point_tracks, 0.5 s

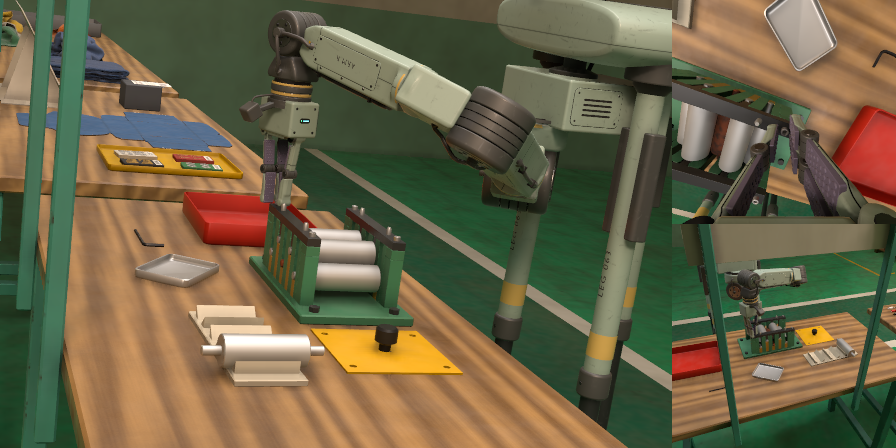R -88 -48 1741, -13 97 21, -62 -24 75, 14. Base. Camera 474, 13 -97 -22
0: (287.4, 115.5, 1.716)
1: (284.8, 194.4, 1.728)
2: (272.1, 189.5, 1.754)
base: (0.000, 0.000, 0.000)

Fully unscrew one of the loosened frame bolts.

0: (285.7, 115.3, 1.715)
1: (270.9, 192.8, 1.726)
2: (282.9, 190.6, 1.755)
